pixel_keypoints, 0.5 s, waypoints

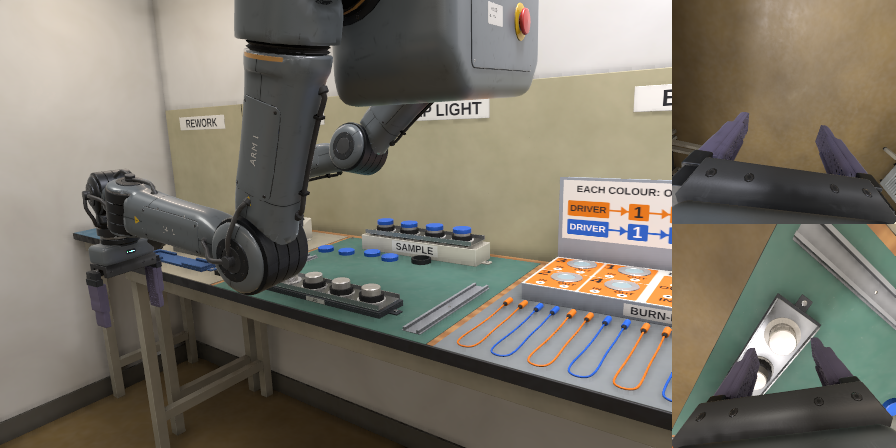R -125 84 1376, 6 97 21, -8 -21 97, 73. L -359 149 923, 6 98 21, -58 21 -79, 94. Base. Camera 450, -6 -98 -21

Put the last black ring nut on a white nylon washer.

R482467524499536539471531508 L286526500 B500500500
